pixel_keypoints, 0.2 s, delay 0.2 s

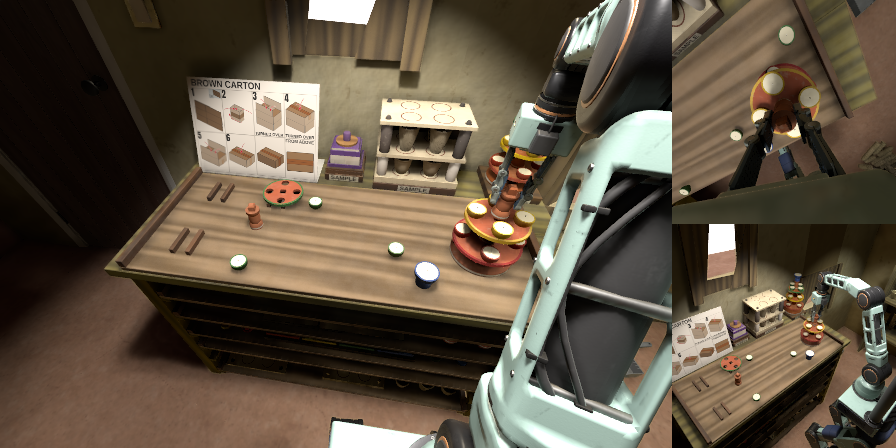R 367 -59 622, 0 71 71, 90 30 -31, 34. Base. Head 8 45. Camera 606, 0 -71 -71

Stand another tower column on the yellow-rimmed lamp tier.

R694389513658458509679466514 E500500
